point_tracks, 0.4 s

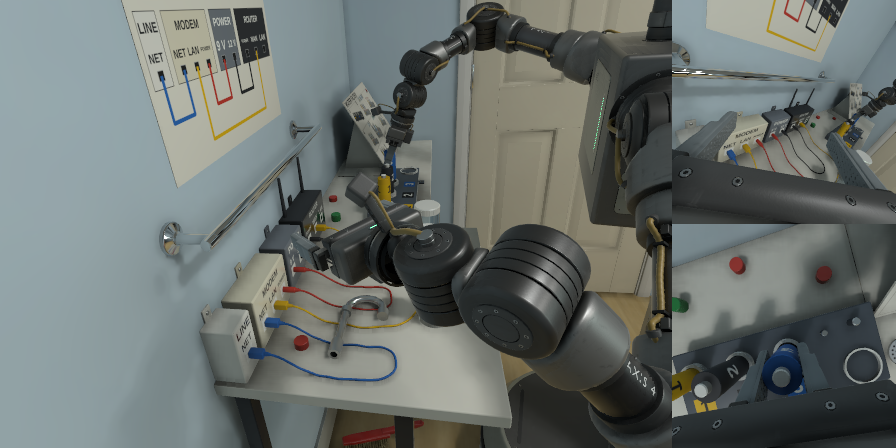R 162 -193 1269, -23 82 52, 26 -46 85, 33. L 2 -1 562, -46 -23 86, 85 -40 35, 110. Camera 528, -10 -89 -45
0: (399.3, 123.9, 1.207)
1: (385.9, 163.5, 1.247)
2: (388.5, 157.8, 1.292)
10: (386.0, 246.9, 0.459)
11: (374.8, 204.1, 0.584)
12: (294.5, 242.5, 0.539)

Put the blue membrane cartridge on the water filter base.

0: (399.3, 130.9, 1.216)
1: (386.2, 169.7, 1.259)
2: (388.5, 164.6, 1.298)
10: (386.0, 246.7, 0.459)
11: (374.7, 204.0, 0.584)
12: (294.5, 242.4, 0.539)
